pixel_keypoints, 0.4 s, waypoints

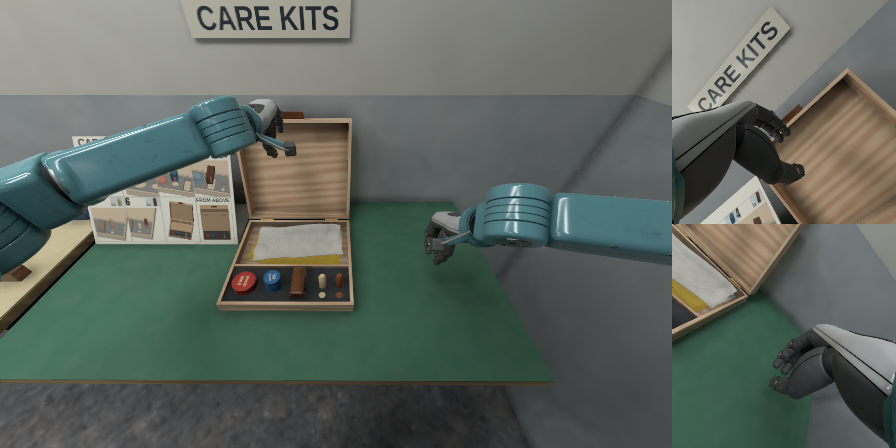R 211 64 516, 0 74 68, 0 -68 74, 13, tips 15 33 124, 24 60 125, 6 61 125. L -139 -191 555, 1 23 97, -2 97 -23, 48, tips 15 -15 124, 24 -78 125, 6 -78 125. Base. Head 0 43. Camera 1335, 0 -74 -68

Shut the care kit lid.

R616478501600554496594533505t500499501i500500500m501500500 L436275544448355541450312534t500500500i500500500m500501500 B500500500 E500500
